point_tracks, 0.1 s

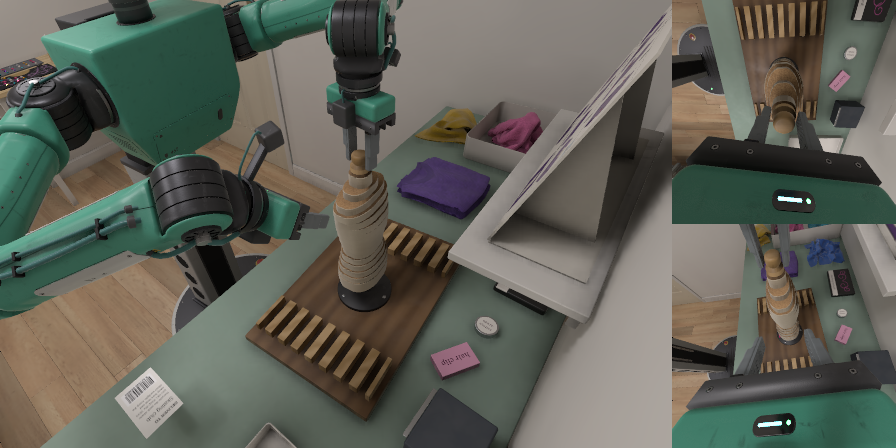R -50 -17 581, 48 5 88, 81 35 -46, 59. L 45 -117 671, 7 73 68, 67 47 -57, 38. Base. Camera 776, -7 -72 -69
0: (248.9, 205.0, 0.476)
1: (282.7, 203.4, 0.599)
2: (323.1, 221.1, 0.563)
10: (358.7, 89.8, 0.590)
11: (372.5, 162.4, 0.655)
12: (349.0, 150.0, 0.688)
base: (0.000, 0.000, 0.000)

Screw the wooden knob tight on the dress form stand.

0: (249.0, 205.2, 0.476)
1: (282.9, 203.6, 0.599)
2: (323.2, 221.3, 0.563)
10: (358.5, 90.0, 0.589)
11: (368.1, 160.4, 0.660)
12: (352.8, 152.2, 0.682)
